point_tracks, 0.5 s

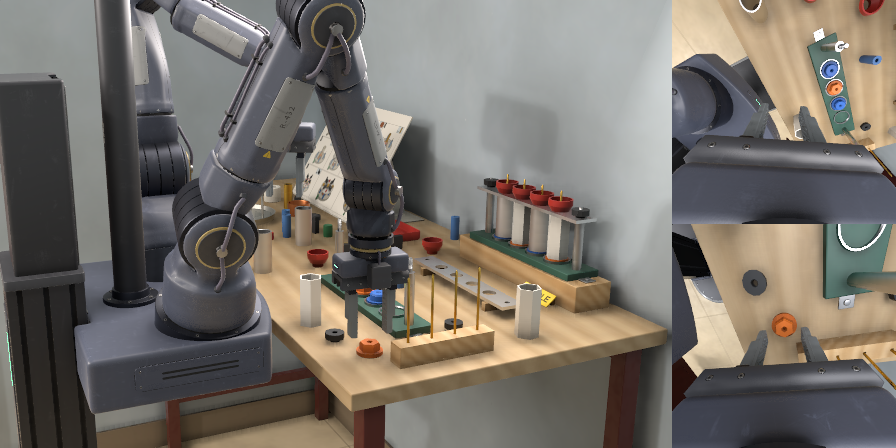R 53 162 1335, 0 97 26, 94 -9 33, 48. L -94 -63 1547, 0 96 27, 100 2 -9, 44. Base. Camera 549, 0 -97 -26
0: (369.6, 252.8, 1.303)
1: (348.8, 328.7, 1.323)
2: (388.7, 322.9, 1.346)
10: (282.4, 123.2, 1.515)
11: (300.9, 189.1, 1.545)
12: (266.2, 188.3, 1.550)
base: (0.000, 0.000, 0.000)

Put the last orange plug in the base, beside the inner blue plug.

0: (369.3, 260.2, 1.307)
1: (348.6, 335.7, 1.327)
2: (388.4, 329.9, 1.349)
10: (282.4, 123.2, 1.515)
11: (300.9, 189.1, 1.545)
12: (266.1, 188.3, 1.550)
